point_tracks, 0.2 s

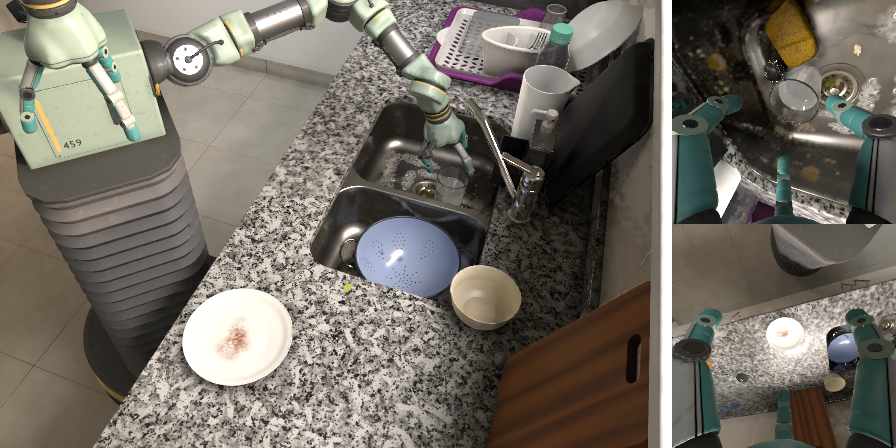R -337 -159 776, -1 65 76, 91 -30 28, 142, tips 0 -82 147, 71 41 147, -71 41 147. L 291 -154 1385, 37 62 69, -93 23 29, 104, tips 0 60 147, 52 -30 147, -52 -30 147. Camera 1826, 1 -65 -76
0: (59.9, 28.2, 0.686)
1: (28.8, 122.6, 0.754)
2: (149.9, 93.7, 0.799)
3: (0.000, -0.082, 0.147)
4: (0.071, 0.041, 0.147)
5: (-0.071, 0.041, 0.147)
10: (441.2, 124.5, 1.302)
11: (428.3, 166.9, 1.403)
12: (478.1, 153.8, 1.367)
13: (0.000, 0.060, 0.147)
14: (0.052, -0.030, 0.147)
15: (-0.052, -0.030, 0.147)

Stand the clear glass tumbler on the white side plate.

0: (59.8, 28.2, 0.686)
1: (28.8, 122.7, 0.754)
2: (149.9, 93.6, 0.799)
10: (441.0, 124.5, 1.301)
11: (428.0, 166.9, 1.403)
12: (477.9, 153.7, 1.366)
14: (0.052, -0.031, 0.147)
15: (-0.052, -0.030, 0.146)
